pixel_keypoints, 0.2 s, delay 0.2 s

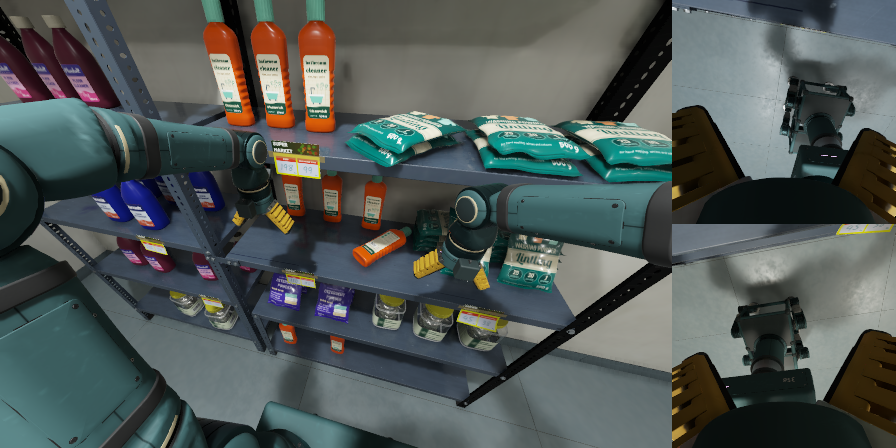R 244 121 492, 0 77 64, 97 15 -18, 87. L -178 7 559, 0 77 64, 97 15 -18, 87. Camera 626, 0 -77 -64

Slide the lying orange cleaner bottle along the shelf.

R622542555580588546629602548 L421461547451524541411513542
